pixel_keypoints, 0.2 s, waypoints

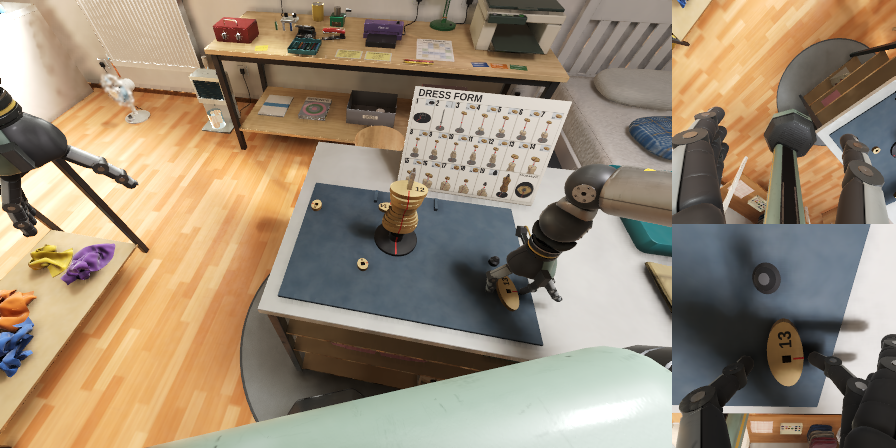R 421 157 695, 0 69 72, 100 5 -5, 63, tips 0 -45 145, 23 102 130, 0 36 147, -23 99 132. L -425 -42 474, 0 61 79, 82 -45 35, 126, tips 0 76 145, 23 -74 147, 0 -74 147, -23 -74 147. Base. Camera 678, 0 -61 -79

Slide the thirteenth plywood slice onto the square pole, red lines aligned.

R695552503657595504685597505t500507500i500500500m500492500r500504496 L180369500291435500192490501 B500500500
